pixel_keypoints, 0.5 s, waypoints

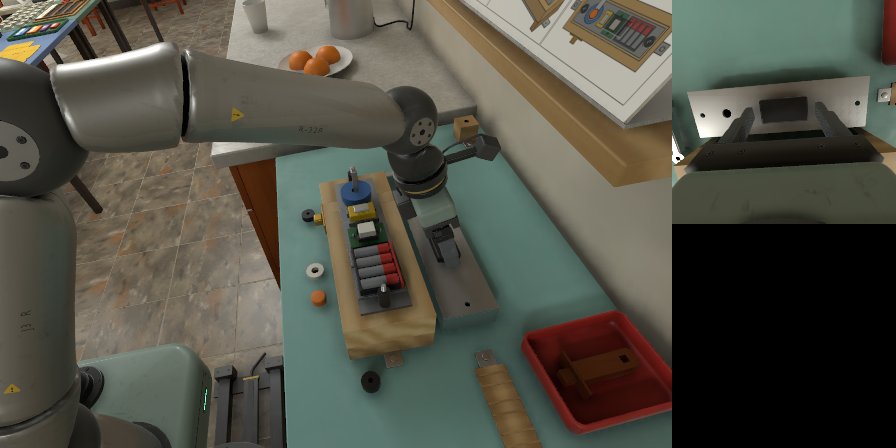R 164 18 604, 38 62 69, 13 70 -70, 88. Camera 524, -13 -69 -71

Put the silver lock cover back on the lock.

R586443510593486508615560509
